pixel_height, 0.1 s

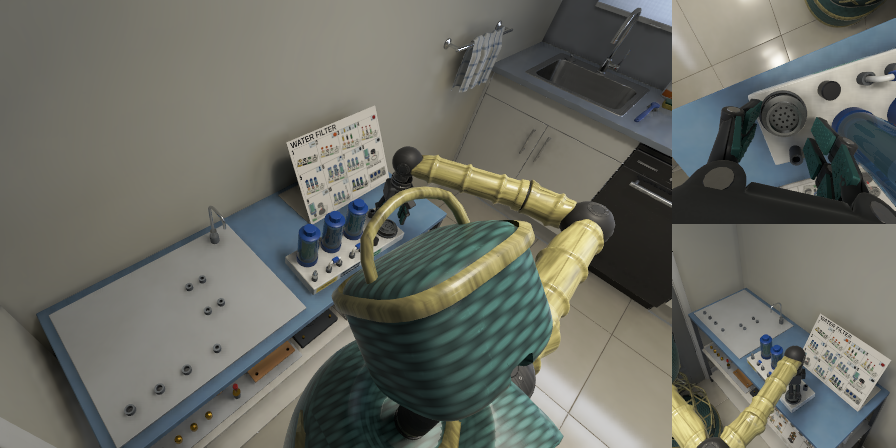R 284 883 865, 0 100 0, -99 0 -10, 66. Camera 986, 8 73 67, 99 -11 0

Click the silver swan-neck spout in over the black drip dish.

R390207146500496500500
